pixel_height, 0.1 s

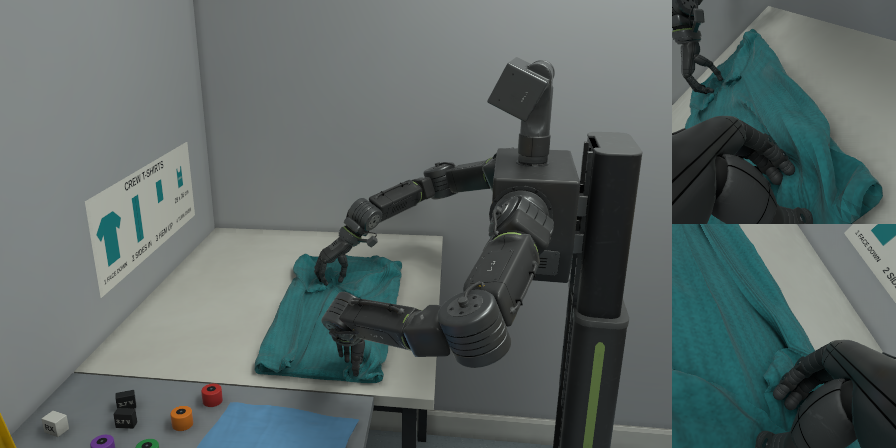R -28 750 1619, -1 100 5, -96 0 -29, 28, tips 13 19 104, 18 60 105, 3 60 105, -11 60 102, -23 62 92. L 25 755 1200, 0 100 4, -10 4 -99, 30, tips 13 -18 105, 18 -61 106, 4 -61 105, -10 -61 103, -23 -63 92. Base. Camera 775, -1 34 94, 100 3 0

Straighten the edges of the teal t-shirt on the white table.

R331279026500500500499t500500500i500501500m500500500r500500500l500500500 L356365019500500500501t500500499i500500499m500500500r500500500l500500500 B500500500
